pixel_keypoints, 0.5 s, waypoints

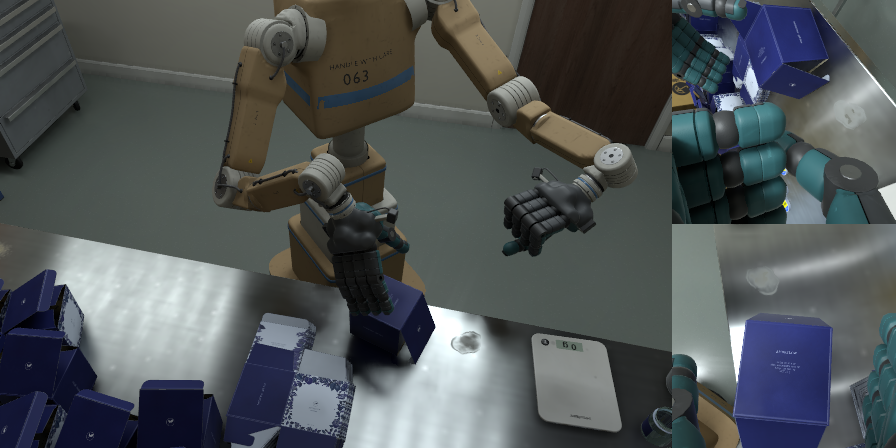R 107 107 1179, 51 75 42, -44 65 -62, 156, tips 0 -95 181, 43 92 184, 14 92 184, -14 92 184, -43 92 184. L 388 48 1183, -75 64 18, 51 37 78, 0, tips 0 0 181, 43 -9 145, 14 -9 145, -14 -9 145, -43 -9 145. Camera 1125, 0 -70 -72

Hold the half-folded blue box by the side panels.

R520509503561532502528614503t500498499i500500500m500500500r500500500l500500500 L720478500t500500500i500501500m500500500r500500500l500500500
